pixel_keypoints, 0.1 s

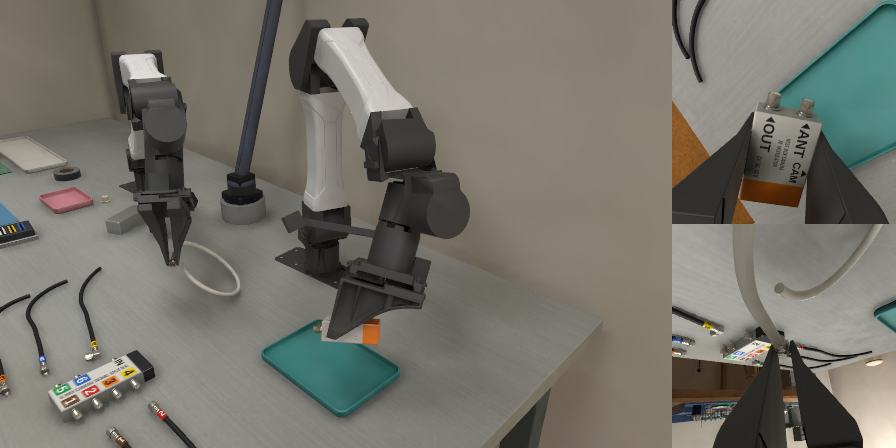R -257 54 831, 9 98 -19, 99 -7 14, 11. L 0 130 671, -26 96 1, 12 2 99, 44. Camera 495, 0 -91 -42

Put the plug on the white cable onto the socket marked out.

R328419496325530497338528495 L492515504465647481454650497
